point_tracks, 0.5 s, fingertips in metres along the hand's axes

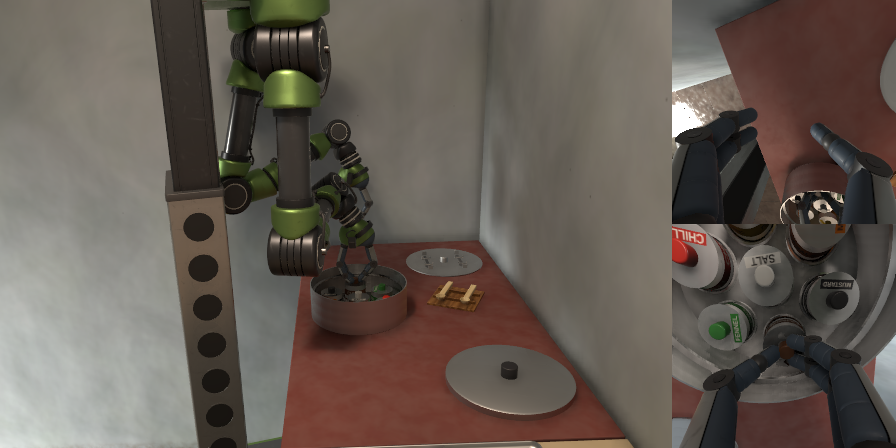R 52 136 1490, 0 97 26, -100 -3 9, 6, tips 0 -12 144, 12 11 146, -12 11 146. L 36 -31 1692, -13 92 37, 93 24 -27, 58, tips 0 38 145, 12 -37 147, -12 -37 147. Base. Camera 1448, -3 -95 -30
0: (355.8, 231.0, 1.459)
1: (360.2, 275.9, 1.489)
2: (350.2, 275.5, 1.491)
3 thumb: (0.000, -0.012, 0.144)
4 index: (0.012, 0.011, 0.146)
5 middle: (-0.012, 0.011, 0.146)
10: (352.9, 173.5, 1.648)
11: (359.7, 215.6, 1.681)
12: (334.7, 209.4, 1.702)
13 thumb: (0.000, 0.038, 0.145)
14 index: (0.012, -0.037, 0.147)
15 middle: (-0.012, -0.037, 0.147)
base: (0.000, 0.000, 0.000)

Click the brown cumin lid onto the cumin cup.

0: (355.9, 232.7, 1.460)
1: (361.4, 277.5, 1.489)
2: (349.1, 277.1, 1.492)
3 thumb: (0.000, -0.016, 0.145)
4 index: (0.012, 0.015, 0.146)
5 middle: (-0.012, 0.014, 0.146)
10: (353.0, 173.6, 1.648)
11: (359.9, 215.7, 1.682)
12: (334.6, 209.4, 1.703)
13 thumb: (0.000, 0.039, 0.145)
